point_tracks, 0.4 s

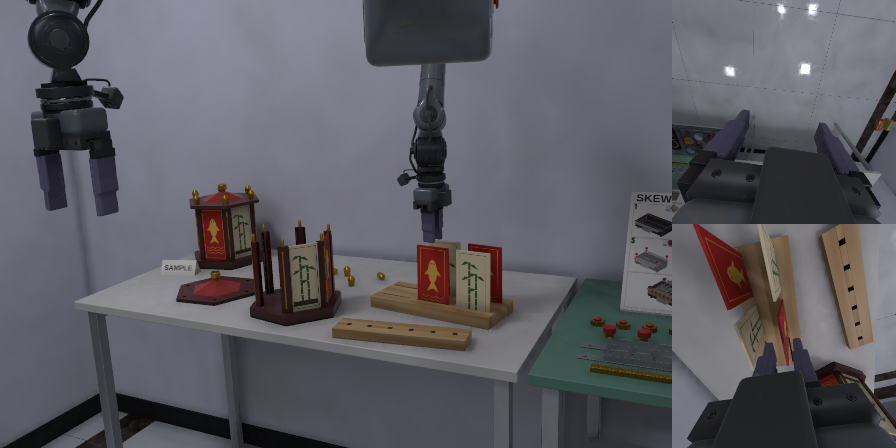R 235 28 1720, 6 97 23, -59 22 -78, 26. L -338 -28 938, 5 97 23, -84 -8 54, 94. Base. Camera 628, -5 -97 -23
0: (430.3, 186.1, 1.692)
1: (436.3, 232.6, 1.737)
2: (427.1, 237.0, 1.702)
10: (67.0, 110.2, 0.911)
11: (52.7, 199.1, 0.969)
12: (108.4, 204.4, 0.907)
base: (0.000, 0.000, 0.000)

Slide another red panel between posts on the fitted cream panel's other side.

0: (429.9, 194.6, 1.698)
1: (435.7, 240.9, 1.742)
2: (426.3, 245.2, 1.707)
10: (67.1, 110.3, 0.911)
11: (52.8, 199.2, 0.969)
12: (108.5, 204.4, 0.907)
